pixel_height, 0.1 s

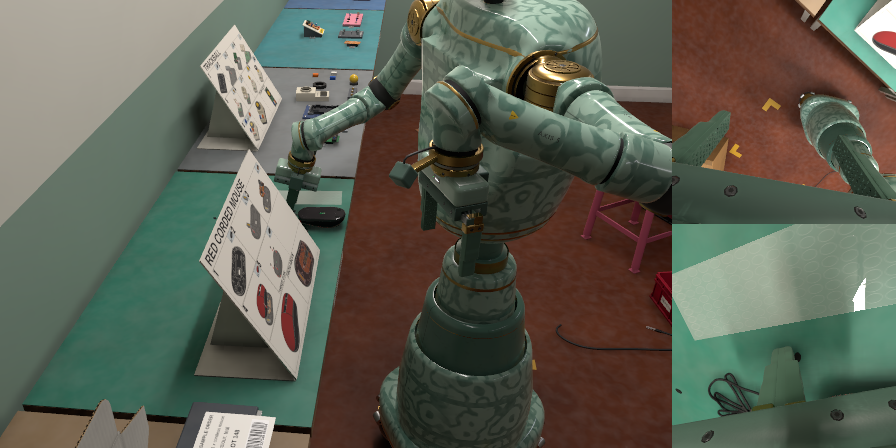R -125 889 1496, -25 97 3, 97 25 -6, 0. L 152 526 781, 0 100 0, -31 0 95, 110. Base. Camera 903, 0 53 85, 100 1 0

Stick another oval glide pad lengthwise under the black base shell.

R297206010500500498500 L446242377 B500500500
